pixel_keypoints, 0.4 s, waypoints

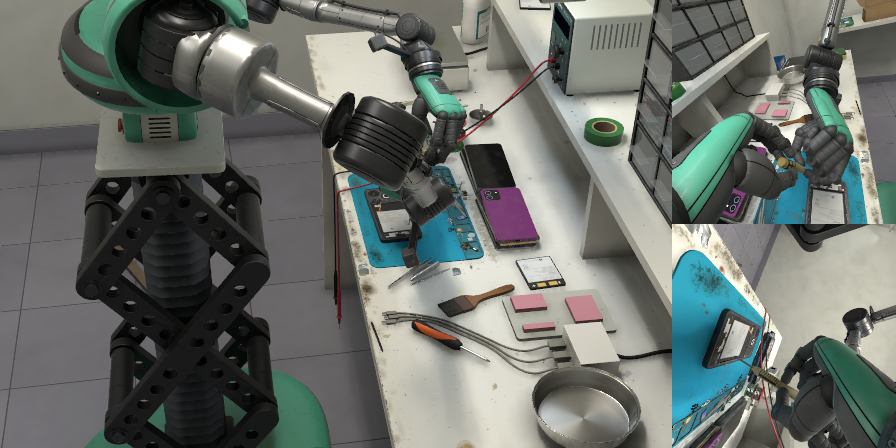R 143 -71 1873, 48 -10 87, -85 -30 43, 0, tips 18 34 106, 19 54 109, 6 45 63, -10 42 56, -22 41 51. L 151 -117 1852, -21 95 25, -62 -33 71, 13, tips 15 -33 124, 24 -59 125, 6 -62 125, -10 -40 66, -21 -39 59. Base. Camera 1888, -1 -81 -58

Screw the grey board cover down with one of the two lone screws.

R551445500t500506498i501493496m500500501r500499501l501499501 L603295501582394499592400502t501493498i500504500m500505500r500500499l500500500 B500500500
